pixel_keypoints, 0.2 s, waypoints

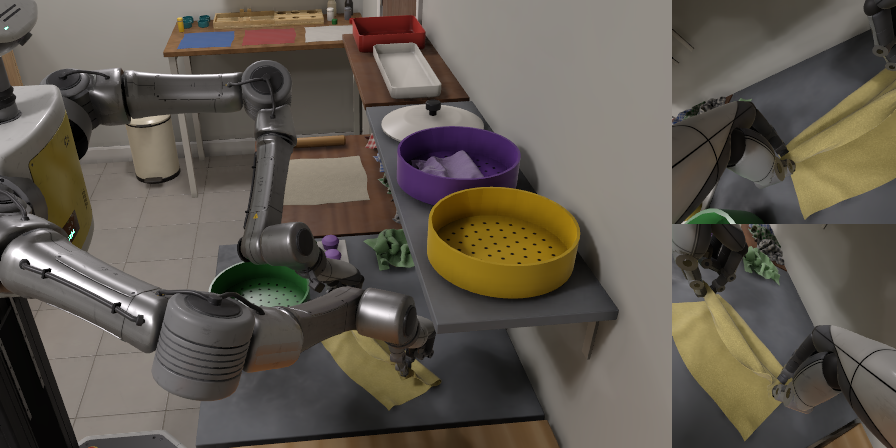R 130 262 1191, 2 85 53, 54 -45 71, 0, tips 17 43 133, 18 58 134, 7 48 68, -12 47 60. L 17 184 1331, 2 85 53, -83 30 -46, 0, tips 18 -44 133, 18 -60 134, 7 -49 67, -11 -47 60. Base. Camera 919, -3 -84 -54

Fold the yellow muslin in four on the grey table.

R568646506562727502566718502t500511496i502490496m500500500r500500500 L506569505500644502508639502t501489496i502511496m500501501r500500500 B500500500
